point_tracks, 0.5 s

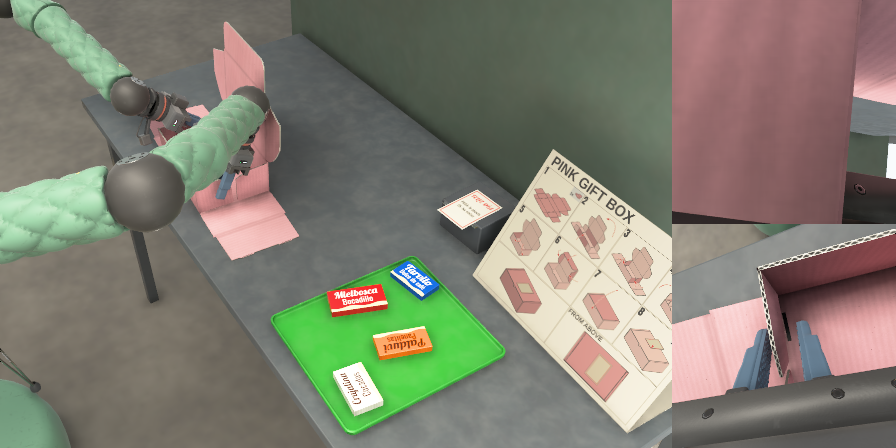R -261 -77 1638, -38 81 45, -46 -59 67, 26. L -324 -244 1823, 70 23 67, -45 -59 67, 2. Base. Camera 1077, -1 -75 -66
0: (234.6, 141.9, 1.584)
1: (221.2, 194.0, 1.623)
2: (213.9, 182.5, 1.654)
10: (162.3, 108.3, 1.742)
11: (202.7, 122.2, 1.830)
12: (205.6, 126.6, 1.815)
base: (0.000, 0.000, 0.000)

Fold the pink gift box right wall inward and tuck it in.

0: (238.7, 126.8, 1.509)
1: (225.1, 179.6, 1.561)
2: (217.8, 166.1, 1.589)
10: (162.0, 110.1, 1.746)
11: (202.9, 123.0, 1.833)
12: (205.6, 127.1, 1.819)
base: (0.000, 0.000, -0.001)
